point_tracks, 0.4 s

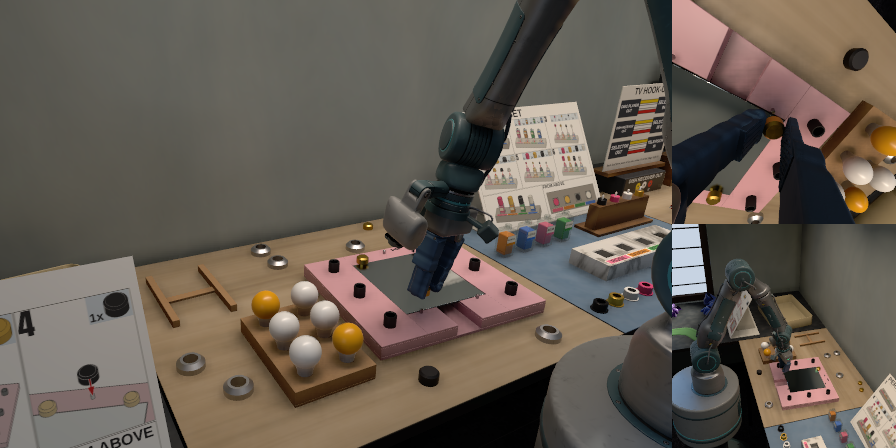R 136 104 882, -25 91 32, -69 6 -72, 21. Base. Camera 514, 4 -92 -39
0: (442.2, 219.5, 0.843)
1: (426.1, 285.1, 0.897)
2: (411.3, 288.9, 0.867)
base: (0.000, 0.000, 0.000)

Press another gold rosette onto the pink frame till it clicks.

0: (442.1, 228.3, 0.846)
1: (422.4, 294.5, 0.891)
2: (415.4, 296.4, 0.877)
